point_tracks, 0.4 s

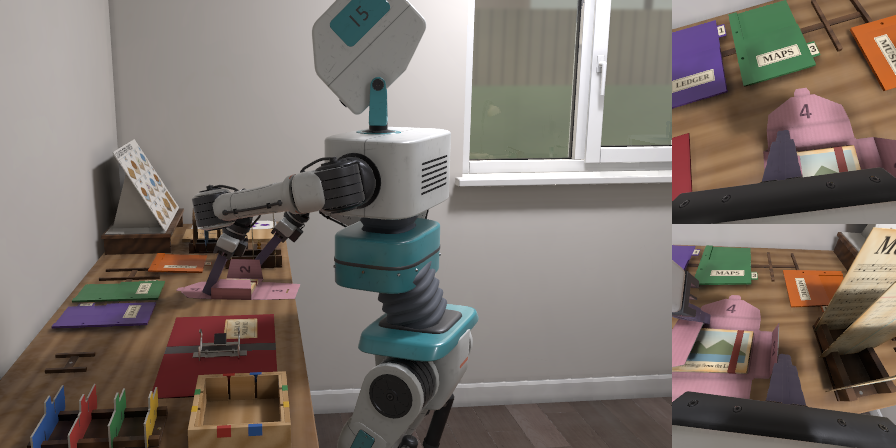R -225 112 2146, -62 74 27, 17 -21 96, 0. L -339 173 1982, -42 88 21, 5 -21 98, 0. Base. Camera 602, 0 -98 -21
0: (281.7, 231.3, 2.114)
1: (255.7, 262.8, 2.137)
2: (257.5, 261.0, 2.156)
10: (225.2, 248.7, 1.957)
11: (208.3, 287.1, 1.992)
12: (206.7, 289.3, 1.972)
base: (0.000, 0.000, 0.000)

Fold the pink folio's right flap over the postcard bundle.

0: (278.7, 227.0, 2.091)
1: (252.8, 260.3, 2.104)
2: (253.8, 258.5, 2.124)
10: (225.2, 251.8, 1.959)
11: (208.6, 290.1, 1.995)
12: (206.9, 292.4, 1.975)
